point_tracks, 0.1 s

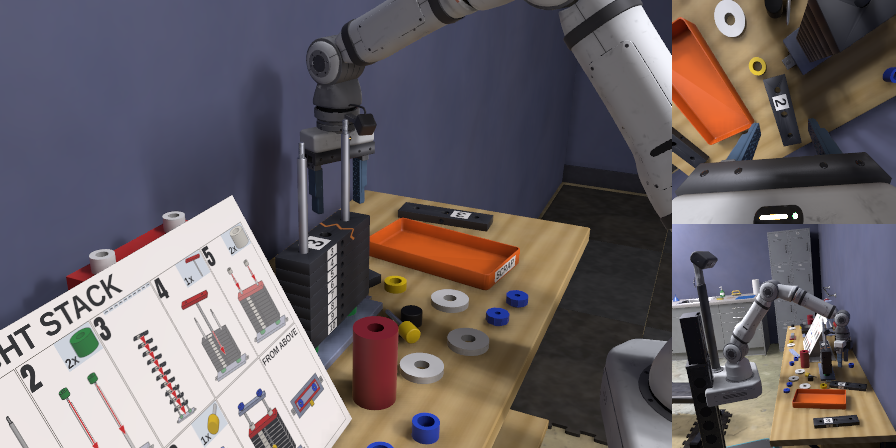R 4 -38 1183, 2 92 38, -83 23 -50, 68. Camera 1378, 0 -92 -39
0: (336.2, 126.2, 1.137)
1: (360.0, 193.4, 1.205)
2: (314.3, 204.9, 1.161)

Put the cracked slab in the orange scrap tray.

0: (341.1, 100.6, 1.097)
1: (368.8, 173.2, 1.157)
2: (316.9, 181.7, 1.126)
